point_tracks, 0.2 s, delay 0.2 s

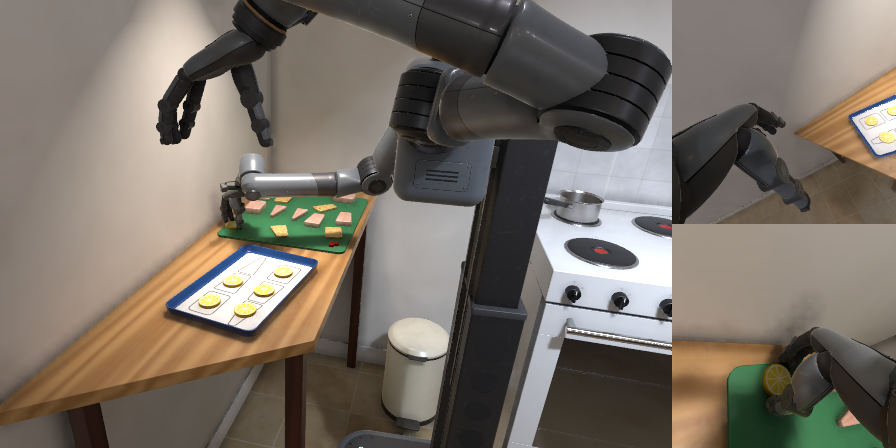R -322 -9 1436, -4 92 39, -61 -33 72, 55, tips 16 11 124, 27 82 125, 6 82 124, -13 40 66. L -152 -119 606, -4 92 39, 99 9 -12, 96, tips 17 13 122, 29 -106 123, 6 -107 125, -18 -107 121. Base. Camera 603, 5 -92 -40
0: (230.7, 183.8, 1.389)
1: (238.2, 224.1, 1.408)
2: (227.4, 216.4, 1.463)
3: (0.016, 0.011, 0.124)
4: (0.027, 0.082, 0.125)
5: (0.006, 0.082, 0.124)
6: (-0.013, 0.040, 0.066)
10: (214.8, 35.7, 0.559)
11: (262.9, 136.3, 0.599)
12: (179.3, 130.2, 0.613)
13: (0.017, 0.013, 0.122)
14: (0.029, -0.106, 0.123)
15: (0.006, -0.107, 0.125)
16: (-0.018, -0.107, 0.121)
base: (0.000, 0.000, 0.000)

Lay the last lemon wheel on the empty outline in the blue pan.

0: (230.7, 185.1, 1.391)
1: (237.9, 225.2, 1.411)
2: (227.6, 217.7, 1.463)
3: (0.017, 0.013, 0.124)
4: (0.027, 0.079, 0.125)
5: (0.006, 0.080, 0.125)
10: (215.1, 35.7, 0.559)
11: (263.0, 136.3, 0.599)
12: (179.4, 130.1, 0.613)
